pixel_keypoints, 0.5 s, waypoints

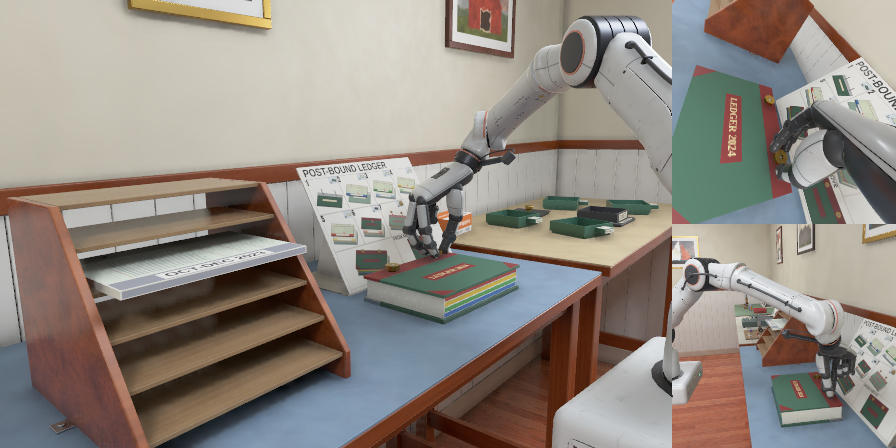R 226 52 1191, 2 98 19, -98 5 -18, 18, tips 12 45 177, 41 77 178, 16 91 177, -14 60 88, -31 58 79. Base. Camera 351, -2 -98 -18

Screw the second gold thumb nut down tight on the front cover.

R599455500603532499593534501t511515496i493498498m495488498r500500500l501500499 B500500500
